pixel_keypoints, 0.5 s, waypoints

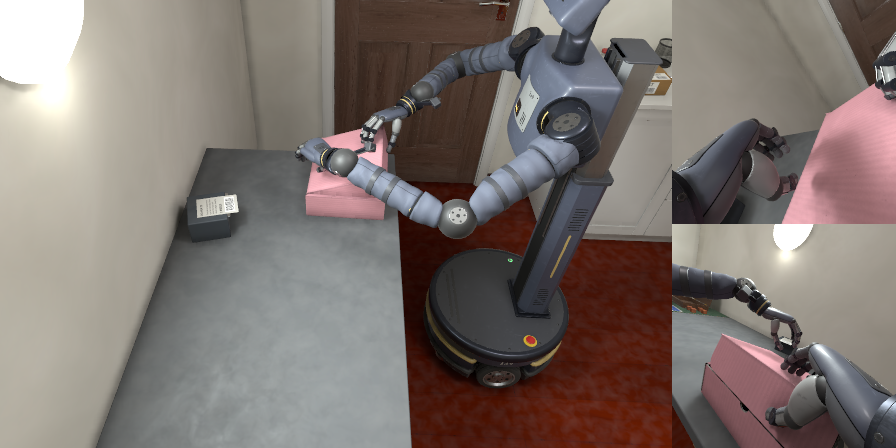R 133 -239 1585, -30 94 16, -81 -17 -56, 61, tips 15 9 125, 21 85 126, 4 87 126, -12 90 122, -27 83 109. L -60 -180 1516, -22 35 91, 50 84 -20, 31, tips 15 -24 124, 21 -70 125, 4 -70 125, -12 -71 122, -28 -73 110. Base. Camera 1879, 1 -71 -70

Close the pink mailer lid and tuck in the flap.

R555325500551386498533377501t499502500i500500500m500498500r500500500l500501500 L484363535480405530472389530t500499500i500500500r500500500l500500500 B500500501
